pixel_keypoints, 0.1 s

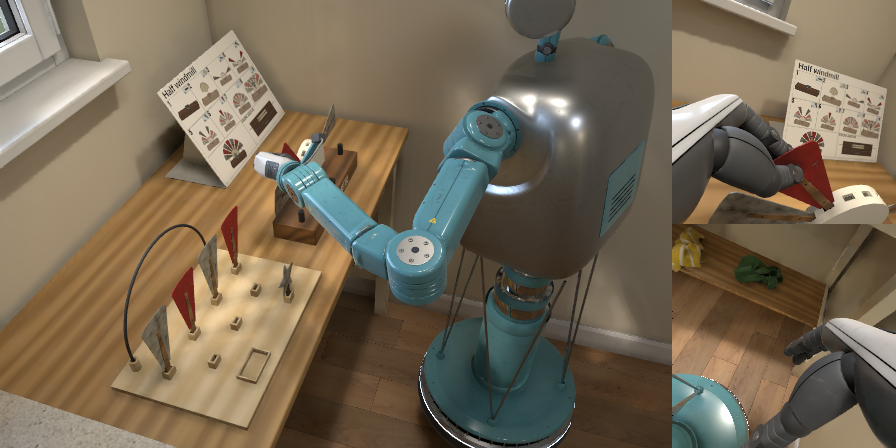R 382 -10 1608, 15 94 30, -84 -4 54, 96, tips 15 -12 123, 21 106 124, 4 106 125. L -118 -142 1246, 18 -20 96, 98 15 -15, 0, tips 15 -38 124, 21 -50 126, 5 -52 125. Base. Camera 1736, -2 -76 -65

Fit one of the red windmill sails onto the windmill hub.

R629433500 L430411501t500501499i500497500m500498500 B500500500
